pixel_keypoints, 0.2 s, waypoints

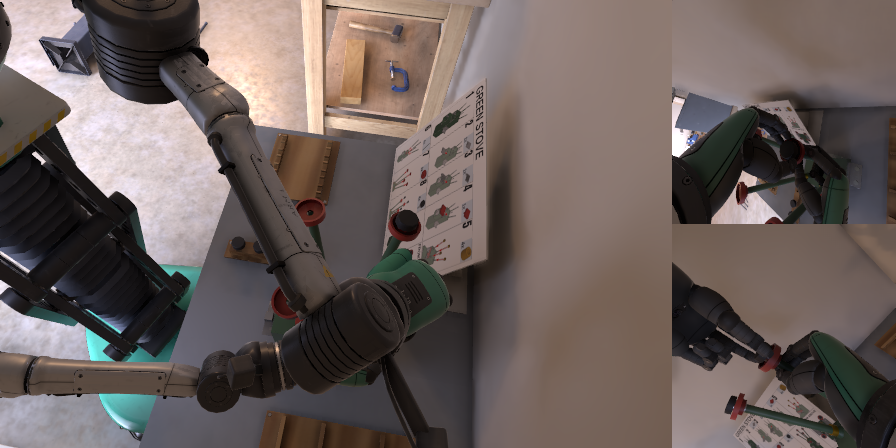R 66 115 554, 64 -69 34, 76 64 -12, 0, tips 16 47 122, 22 55 125, 5 48 122, -10 43 56, -22 42 51. L 69 108 499, -15 34 93, -84 46 -30, 30, tips 15 -25 124, 24 -70 125, 6 -70 125, -10 -41 66, -21 -39 60. Base. Camera 883, 2 -49 -87

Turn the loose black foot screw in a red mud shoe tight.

R481766492538644492549659492t505534478i497479490m499486491r500500500l500500500 L590614492537659493574621495t500501500i500500500m500501500l500500499 B500500500
